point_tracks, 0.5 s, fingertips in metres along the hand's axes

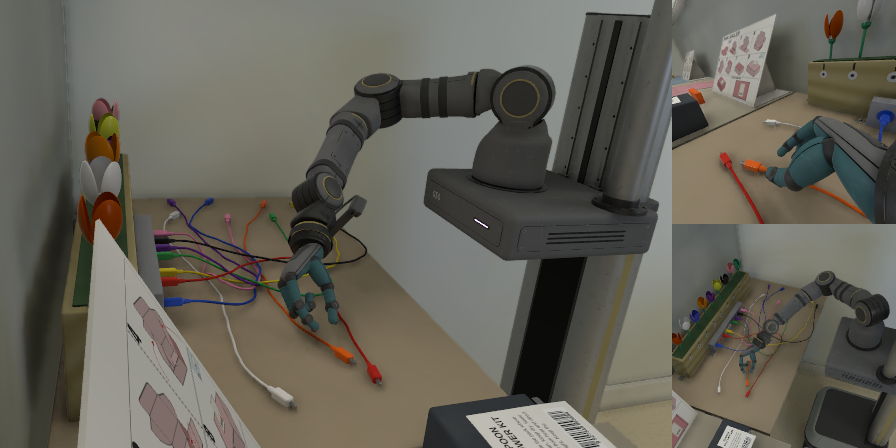R -18 126 785, 44 84 -31, -75 15 -65, 10, tips 13 24 104, 13 56 105, 5 37 62. Base. Camera 413, 10 -94 -33
0: (283.6, 241.3, 0.822)
1: (330.0, 315.8, 0.795)
2: (312.7, 321.6, 0.775)
3 thumb: (0.013, 0.024, 0.104)
4 index: (0.013, 0.056, 0.105)
5 middle: (0.005, 0.037, 0.062)
base: (0.000, 0.000, 0.000)

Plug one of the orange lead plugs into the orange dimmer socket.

0: (294.3, 254.4, 0.808)
1: (342.1, 330.6, 0.780)
2: (324.6, 337.0, 0.761)
4 index: (0.013, 0.056, 0.106)
